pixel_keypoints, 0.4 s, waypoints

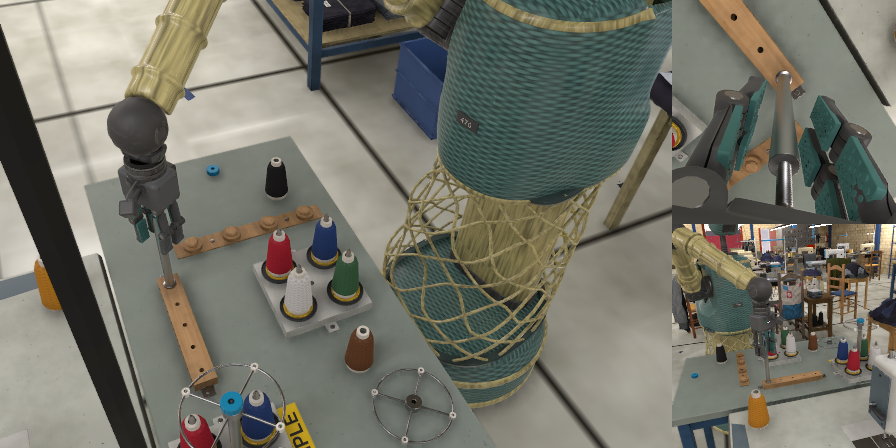R -309 16 1108, -6 70 71, -86 -39 32, 40. Base. Camera 980, 6 -70 -71

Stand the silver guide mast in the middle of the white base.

R314437500329516505320509494 B500500500
